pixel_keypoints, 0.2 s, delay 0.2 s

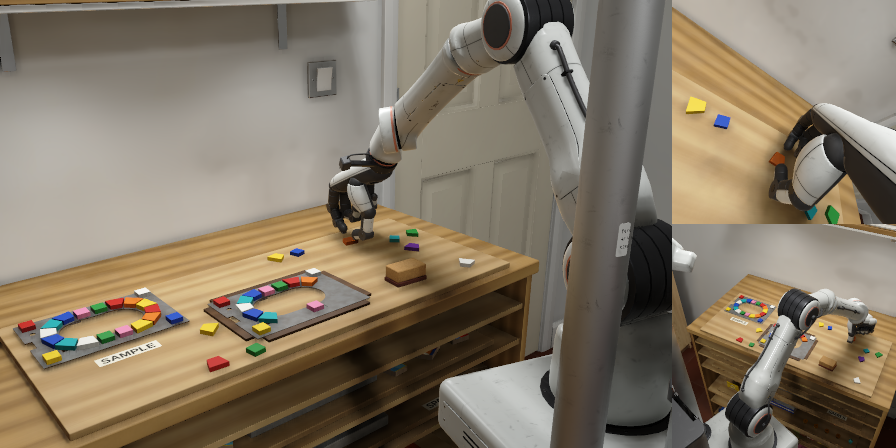R 32 28 1501, 1 94 33, -54 -27 80, 16, tips 24 40 154, 24 93 156, 9 62 105, -14 57 94, -30 55 85. Base. Camera 550, -1 -94 -33

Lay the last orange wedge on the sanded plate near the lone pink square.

R512441500516523502509517499t500500501i500500500m500500499r500500499l500500500 B500500500
